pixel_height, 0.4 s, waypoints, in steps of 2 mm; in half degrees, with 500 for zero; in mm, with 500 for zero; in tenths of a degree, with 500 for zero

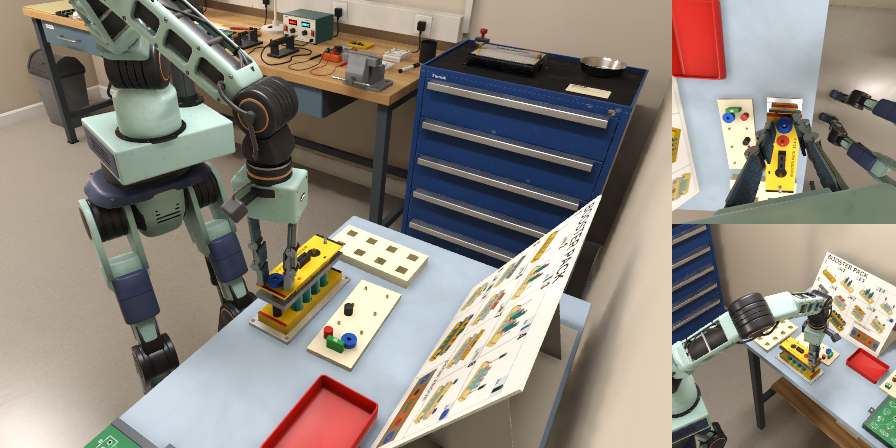R -84 522 624, 0 100 0, -97 0 25, 32. Base. Camera 1488, 1 56 83, 100 -3 0

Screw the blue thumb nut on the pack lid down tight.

R274272483500419501500 B500500500
